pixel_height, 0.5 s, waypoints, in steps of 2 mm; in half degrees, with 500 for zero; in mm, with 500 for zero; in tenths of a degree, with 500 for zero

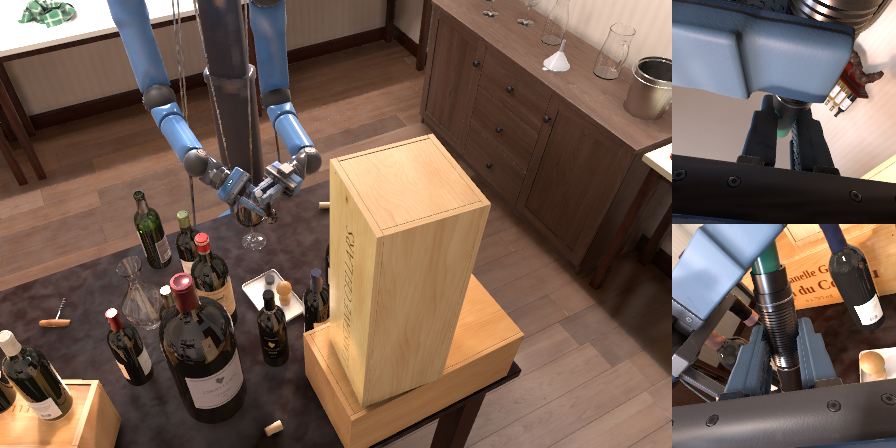R -186 1102 1112, 84 29 -46, -54 42 -73, 27. L -187 1027 1070, -53 -16 -83, 79 25 -56, 17. Base. Camera 2188, 1 73 69, 100 -1 0

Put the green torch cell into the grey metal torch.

R263205543500500500473 L259196581500500500529
